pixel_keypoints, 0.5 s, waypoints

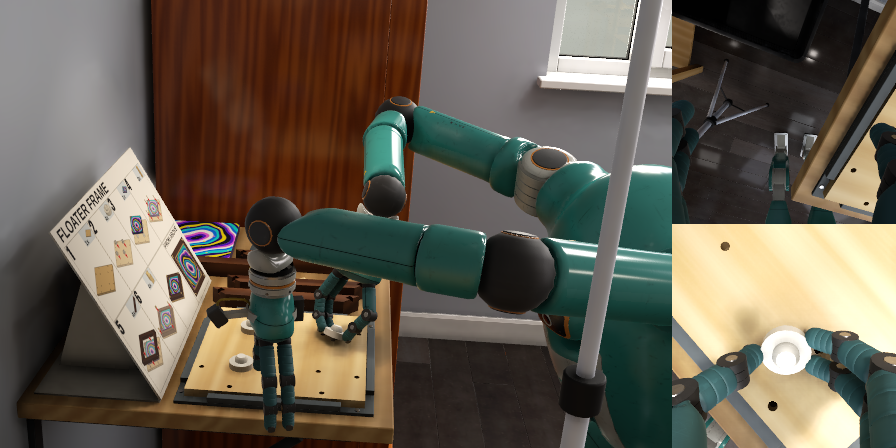R 3 175 1463, -33 94 3, -74 -28 61, 30, tips 0 -24 145, 12 24 147, -12 23 146. L -90 220 1167, -5 93 35, -25 -35 90, 126, tips 0 75 145, 12 -74 147, -12 -74 147. Base. Camera 736, 5 -93 -36

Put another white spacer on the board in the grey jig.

R517538491505645502490635496t500506498i500495499m500496499 L435623500
